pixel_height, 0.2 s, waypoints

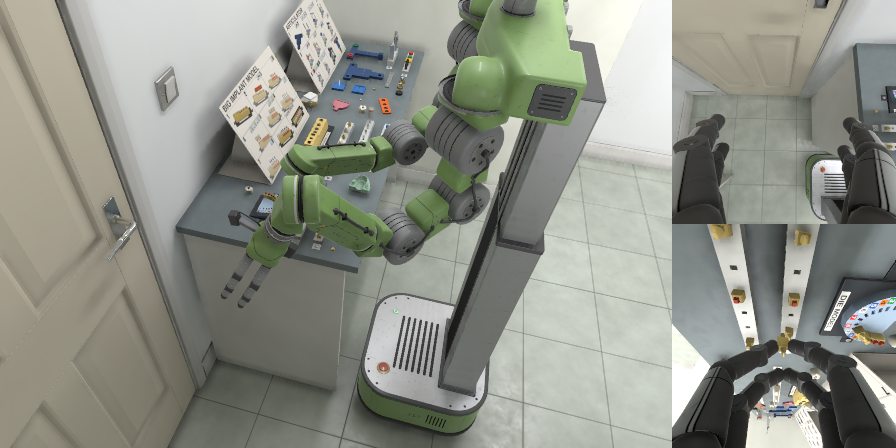R -41 1002 1101, 9 86 49, -98 1 17, 8, tips 18 -12 147, 18 12 147, -18 5 146, -18 -7 146. L -149 787 638, -44 89 12, 26 0 97, 126, tips 18 74 147, 18 -74 147, -18 -74 147, -18 74 147. Base. Camera 1085, 2 71 70, 100 -3 0

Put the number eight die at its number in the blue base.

R295190084500490501492t500510496i500487495m500488494r500512495 L248268298 B500500500
